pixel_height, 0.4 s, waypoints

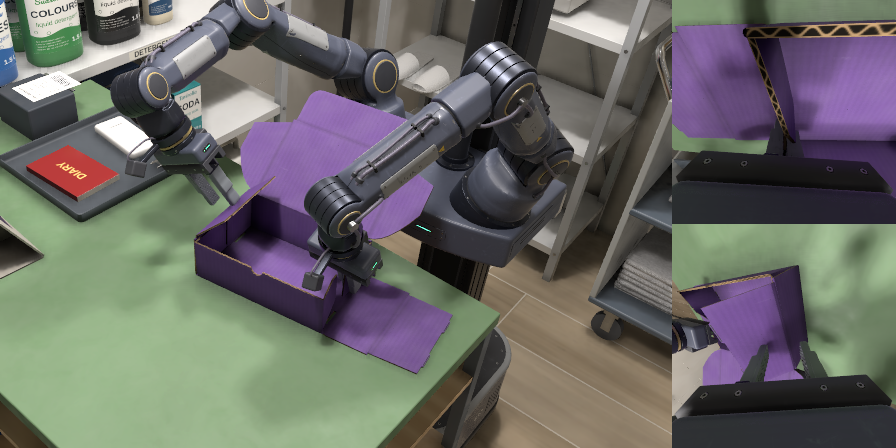R -131 770 1008, 54 84 -1, -70 46 54, 44. L 96 861 911, 20 94 29, -82 0 57, 3. Base. Camera 881, 5 63 78, 100 -8 0

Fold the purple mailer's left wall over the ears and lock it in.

R231209090521492516501 L352285012503500498499 B500500500
